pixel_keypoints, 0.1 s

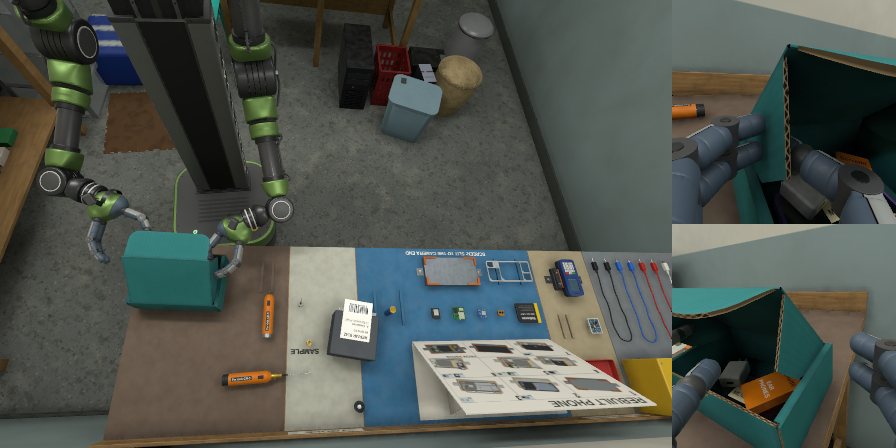R -518 55 819, 50 85 -16, -85 45 -26, 95, tips 0 -56 146, 12 56 147, -12 56 147. L -317 113 841, -43 83 -34, -89 -46 1, 1, tips 0 -3 141, 12 -21 146, -12 -22 146. Base. Camera 958, 12 -40 -91

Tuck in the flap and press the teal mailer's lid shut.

R248464445301504477254545465t500500500i500500500m500500500 L400506500372563501378567501t500492496i500509497m500509497 B500500500
